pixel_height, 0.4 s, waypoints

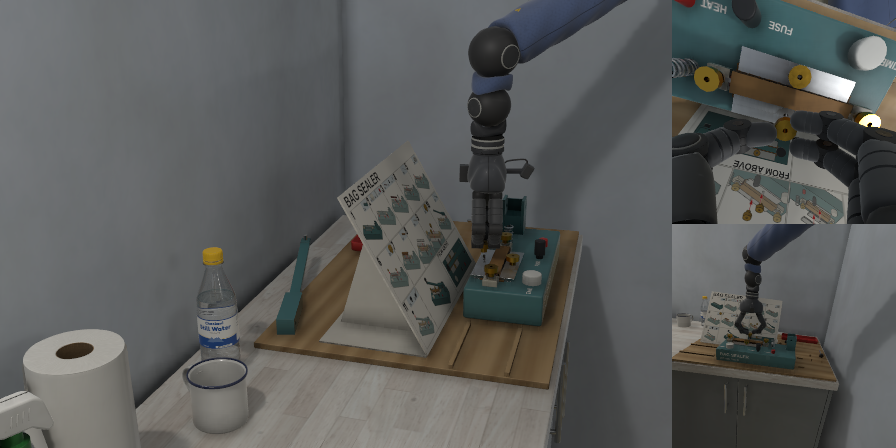R 268 539 1463, 0 100 0, -12 0 -99, 13, tips 0 -19 159, 15 15 160, -15 17 160. Base. Camera 657, -1 32 95, 100 3 0

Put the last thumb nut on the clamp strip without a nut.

R484244115500500500487t500506497i500496498m500496498 B500500500
